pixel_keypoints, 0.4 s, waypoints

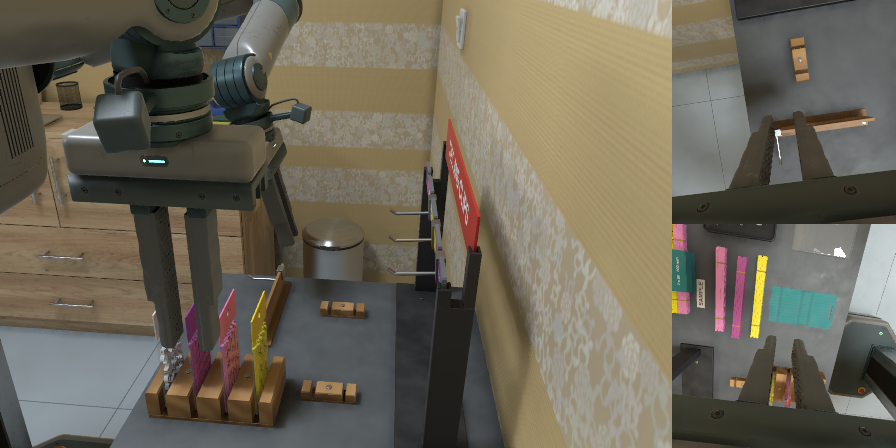R -118 85 457, -1 90 43, -99 -5 9, 20. L -81 17 939, 25 89 39, -11 42 -90, 24. Base. Camera 540, 1 -91 -42

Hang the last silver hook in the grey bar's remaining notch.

R338451500 L411459556429560554433542552 B500500500
